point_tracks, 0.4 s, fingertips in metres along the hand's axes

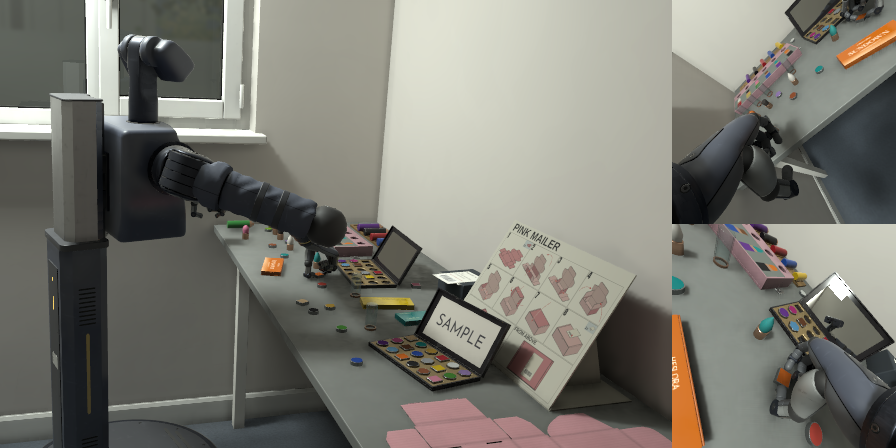R -48 152 2100, -4 96 26, 77 -14 63, 14, tips 18 26 107, 17 66 108, 6 43 74, -10 40 66, -22 39 59. L -399 -16 2337, -4 96 29, -97 3 -25, 22, tips 16 -21 106, 17 -72 108, 6 -43 74, -9 -40 66, -21 -39 59. Base. Camera 659, 6 -97 -24
0: (319.7, 236.0, 2.068)
1: (313.4, 277.8, 2.089)
2: (322.8, 275.7, 2.110)
3 thumb: (0.018, 0.026, 0.107)
4 index: (0.017, 0.066, 0.108)
5 middle: (0.006, 0.043, 0.074)
6 ring: (-0.010, 0.040, 0.066)
7 little: (-0.022, 0.039, 0.059)
10: (207.7, 180.8, 2.303)
11: (201.3, 218.2, 2.332)
12: (214.7, 217.8, 2.343)
13 thumb: (0.016, -0.021, 0.106)
14 index: (0.017, -0.072, 0.108)
15 middle: (0.006, -0.043, 0.074)
16 ring: (-0.009, -0.040, 0.066)
17 little: (-0.021, -0.039, 0.059)
base: (0.000, 0.000, 0.000)

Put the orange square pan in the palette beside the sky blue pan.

0: (319.6, 237.1, 2.069)
1: (313.7, 278.9, 2.091)
2: (322.3, 276.8, 2.110)
3 thumb: (0.018, 0.027, 0.107)
4 index: (0.018, 0.063, 0.107)
7 little: (-0.021, 0.039, 0.060)
10: (207.7, 180.7, 2.303)
11: (201.3, 218.1, 2.332)
12: (214.7, 217.7, 2.342)
16 ring: (-0.010, -0.040, 0.065)
17 little: (-0.022, -0.040, 0.059)
